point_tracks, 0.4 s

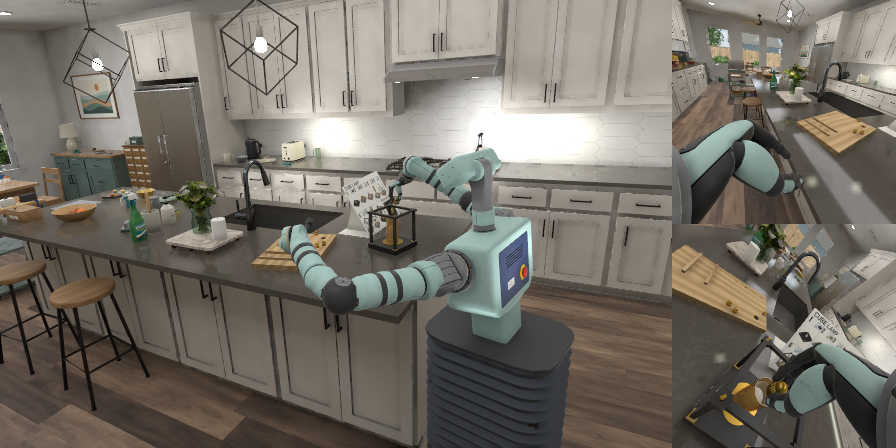R 274 -105 1991, 6 95 32, -63 -21 74, 14, tips 13 26 104, 20 52 106, 6 52 105. L -133 88 1477, 40 38 84, 88 10 -46, 13, tips 13 -21 104, 13 -58 106, 6 -37 62. Base. Camera 786, -6 -95 -31
0: (394.4, 174.4, 1.953)
1: (397.5, 200.7, 1.978)
2: (392.1, 199.4, 2.003)
3: (0.013, 0.026, 0.104)
4: (0.020, 0.052, 0.106)
5: (0.006, 0.052, 0.105)
10: (278.0, 236.5, 1.377)
11: (300.0, 249.6, 1.469)
12: (291.8, 248.3, 1.485)
13: (0.013, -0.021, 0.104)
14: (0.013, -0.058, 0.106)
15: (0.006, -0.037, 0.062)
base: (0.000, 0.000, 0.000)

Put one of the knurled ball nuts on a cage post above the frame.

0: (393.1, 179.3, 1.918)
1: (395.5, 205.8, 1.948)
2: (391.8, 205.1, 1.961)
3: (0.013, 0.030, 0.104)
4: (0.019, 0.050, 0.105)
5: (0.006, 0.050, 0.104)
10: (277.9, 236.6, 1.376)
11: (299.9, 249.6, 1.469)
12: (291.7, 248.4, 1.484)
14: (0.014, -0.057, 0.106)
